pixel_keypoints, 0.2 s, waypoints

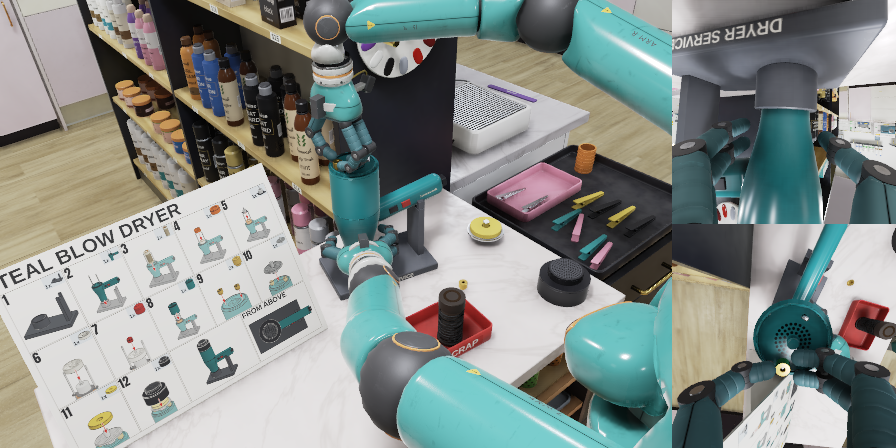R 6 -99 943, 7 79 60, 73 37 -57, 15, tips 0 -17 130, 12 15 130, -12 16 131. L 40 26 1040, -6 -29 96, -99 11 -3, 74, tips 0 46 145, 12 -45 147, -12 -45 147. Base. Camera 735, -8 -79 -60

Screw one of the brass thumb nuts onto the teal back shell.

R495308501487412488511406515i500500500 L528554500493524500548515500t500500500i500500500m500500500 B500500500
